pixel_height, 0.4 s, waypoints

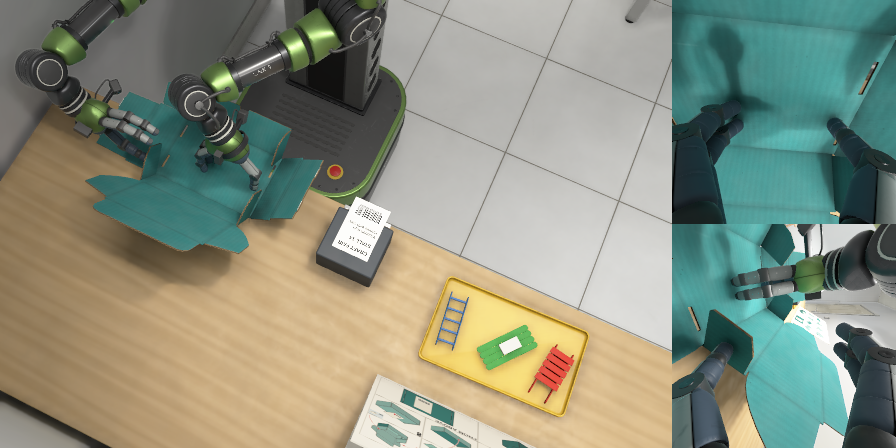R -346 1371 628, 86 26 -44, 26 -96 -5, 114, tips 0 -67 145, 12 64 147, -12 64 147. L -194 1470 612, -8 99 -12, 90 2 -44, 94, tips 0 58 145, 12 -54 146, -12 -53 147. Base. Camera 1489, 2 95 32, 100 -2 0

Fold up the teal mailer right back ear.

R164166103497499491498t500503501i500500500m500500500 L229175007500500500497t500497501i500500501m500499500 B500501500
